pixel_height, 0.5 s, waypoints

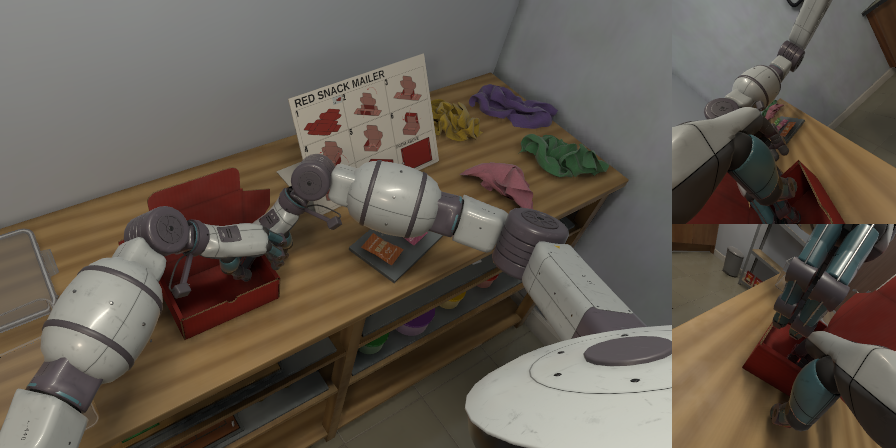R -63 1011 762, -3 100 6, -87 1 -50, 56, tips 21 24 153, 30 105 154, 6 96 154. L -66 912 682, 24 94 24, -88 32 -35, 40, tips 21 -28 153, 30 -89 154, 6 -89 154. Base. Camera 1034, 7 75 66, 100 -10 0

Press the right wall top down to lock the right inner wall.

R263259041501500499498t500500500i500499501m500495500 L245269131498490504501t500500500i500500500m500500500 B500500500
